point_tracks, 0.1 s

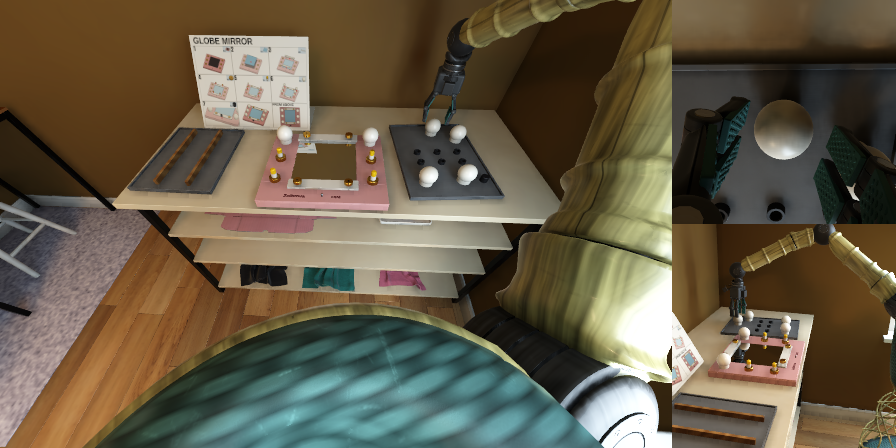R 363 -389 861, 0 61 79, 96 22 -17, 65. Base. Head -19 52. Camera 521, 0 -61 -79
0: (448.1, 79.2, 0.765)
1: (423.5, 113.7, 0.868)
2: (447.9, 117.0, 0.853)
base: (0.000, 0.000, 0.000)
head: (-0.333, 0.913)

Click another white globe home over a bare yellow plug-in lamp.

0: (445.1, 87.4, 0.785)
1: (421.4, 120.1, 0.888)
2: (445.2, 123.5, 0.874)
head: (-0.332, 0.913)
